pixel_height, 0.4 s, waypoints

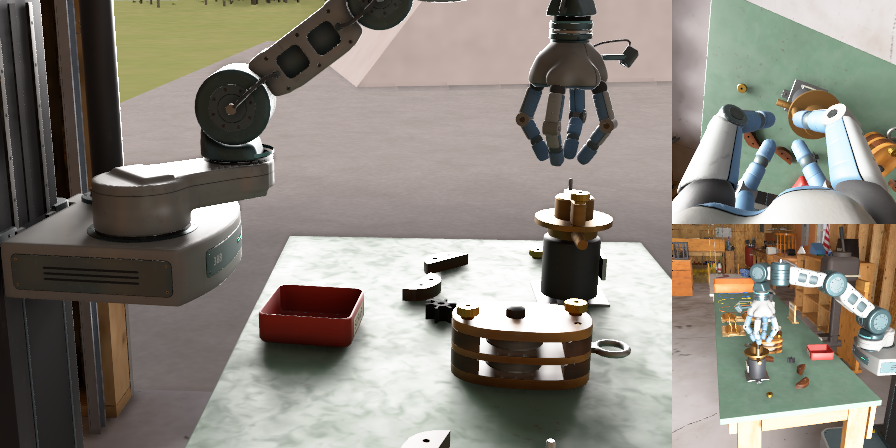R 333 248 1327, 0 100 1, -51 1 -86, 39, tips 0 -29 158, 29 0 157, 0 29 157, -29 0 158. Base. Camera 449, 0 26 97, 100 0 0

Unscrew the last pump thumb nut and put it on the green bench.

R580168193499595500500t500501499i500500500m500499500r500500500 B500500501
